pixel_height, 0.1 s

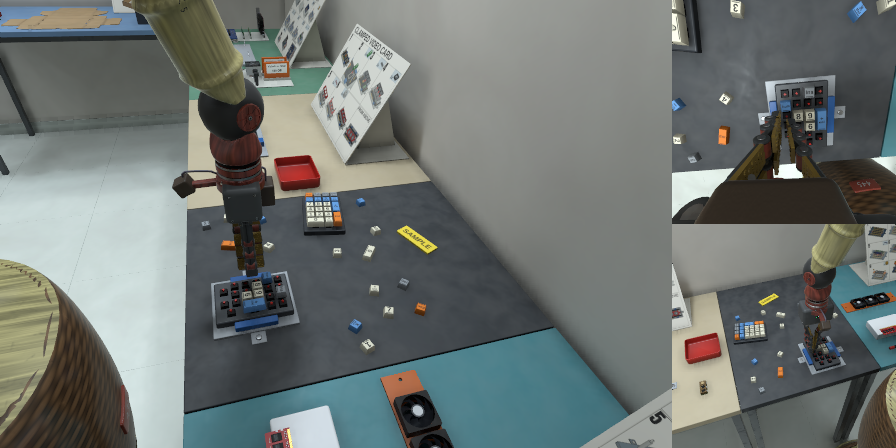R -123 485 492, 0 100 0, 23 0 -97, 9. Camera 552, 3 62 78, 100 -5 0

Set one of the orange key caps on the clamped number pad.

R240247066500509500522
